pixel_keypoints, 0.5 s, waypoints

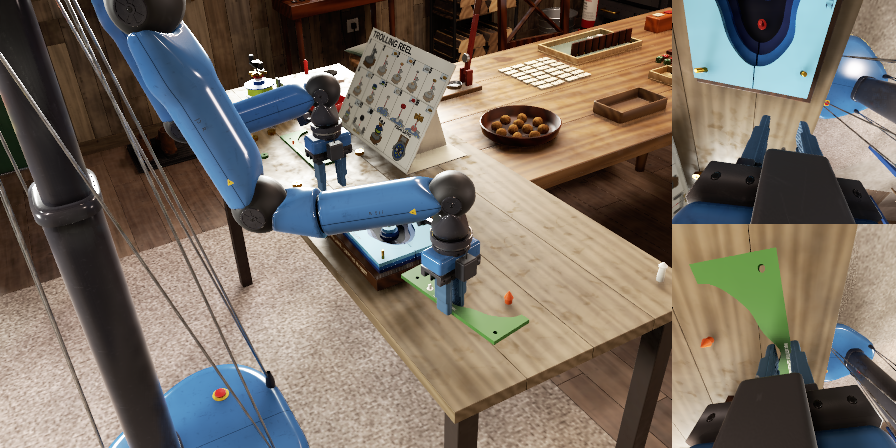R 204 139 1147, 9 84 54, -80 38 -46, 20. L -10 -95 1487, 8 84 54, -89 30 -33, 39. Base. Camera 830, -8 -84 -54

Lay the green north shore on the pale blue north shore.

R605486537606562534603572537 L490366500 B500500500
